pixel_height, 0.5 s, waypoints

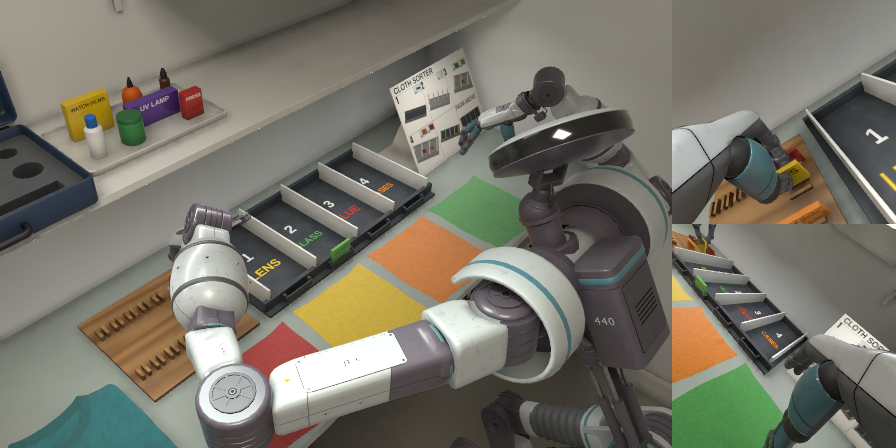R 458 956 1512, 1 100 0, -93 0 36, 119, tips 21 -14 152, 30 130 154, 6 130 155. L -318 1040 1091, 0 100 1, 75 1 -66, 2, tips 21 -46 153, 30 -69 154, 6 -69 154. Base. Camera 1131, 1 63 78, 100 -2 0

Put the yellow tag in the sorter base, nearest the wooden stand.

R488152176t500500500 L218259126500500501498t503476491i500516494m500509496 B500500500
